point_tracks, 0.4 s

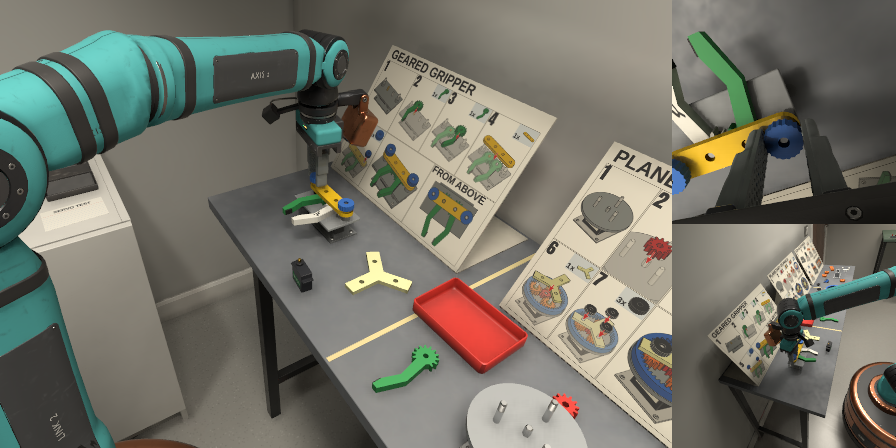R -36 -95 911, -3 79 61, -40 -57 72, 28. Camera 568, 3 -79 -61
0: (316.9, 116.6, 0.838)
1: (321.2, 180.3, 0.894)
2: (311.9, 168.1, 0.929)

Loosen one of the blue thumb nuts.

0: (317.3, 115.9, 0.839)
1: (327.6, 174.4, 0.910)
2: (306.0, 172.6, 0.913)
